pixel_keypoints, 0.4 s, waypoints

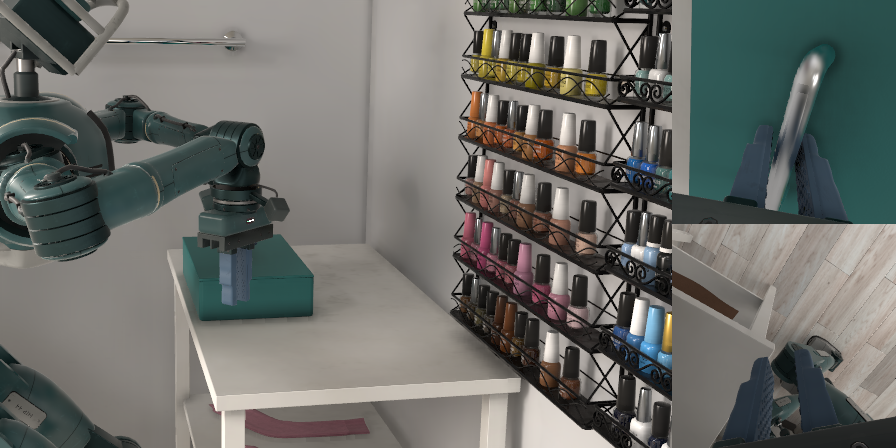R -139 97 1486, -2 98 20, -53 16 -83, 18. L -178 33 2101, 26 89 38, -93 34 -15, 19. Base. Camera 1273, 2 -98 -20

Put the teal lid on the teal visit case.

R400476500 L389392495383488491426467495 B500500500
